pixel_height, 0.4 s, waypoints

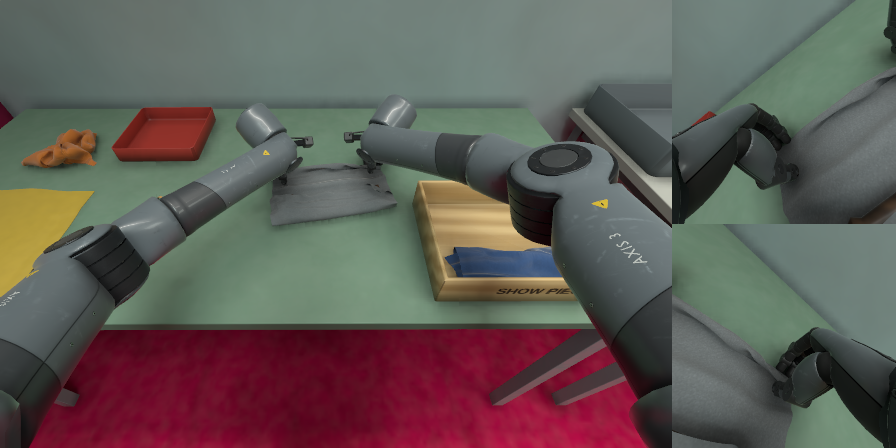R 91 519 667, 1 100 0, -7 0 100, 14, tips 17 33 123, 25 63 124, 6 63 124, -14 59 121. L -136 518 635, 1 100 0, 11 0 -99, 33, tips 17 -22 124, 26 -72 125, 6 -71 124, -15 -71 121. Base. Head 0 49. Camera 535, 0 75 66, 100 0 0

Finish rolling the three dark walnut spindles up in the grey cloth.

R369166011499500500504t500498501i500501501m500500500r500500500 L282173014501499500508t500504500i501498500m500496500r500497500 B500500500 E500500
